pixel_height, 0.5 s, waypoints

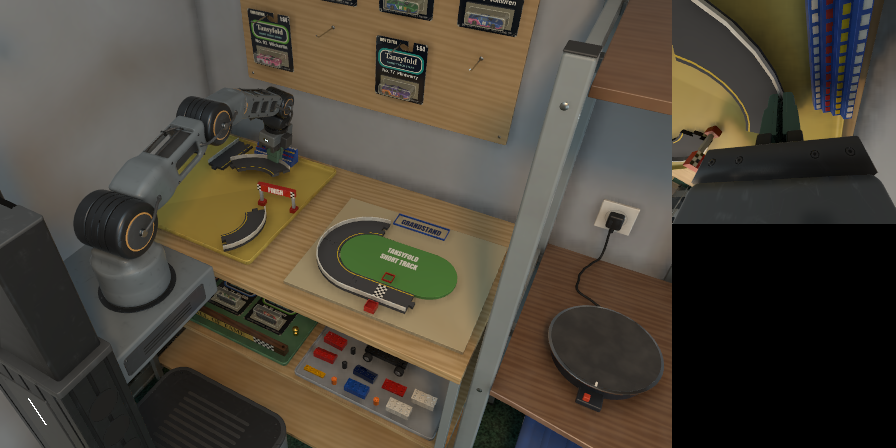R -186 916 1379, -12 99 7, 51 0 86, 4. Base. Camera 975, 0 65 76, 100 0 0

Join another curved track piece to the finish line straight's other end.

R275152076500505500501 B500500500
